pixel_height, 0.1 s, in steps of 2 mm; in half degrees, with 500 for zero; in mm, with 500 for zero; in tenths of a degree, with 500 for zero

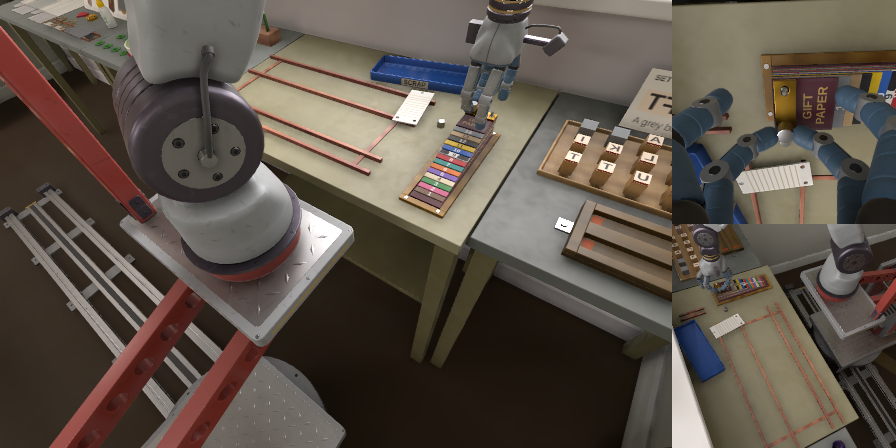R 231 372 546, 0 100 1, -62 0 -79, 83, tips 19 -49 147, 18 50 147, -18 14 145, -18 -13 145. Base. Camera 1225, -9 78 61, 99 11 0

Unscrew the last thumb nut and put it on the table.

R483101427500450500501t500500500i500500500m500492497r500507497 B500500500
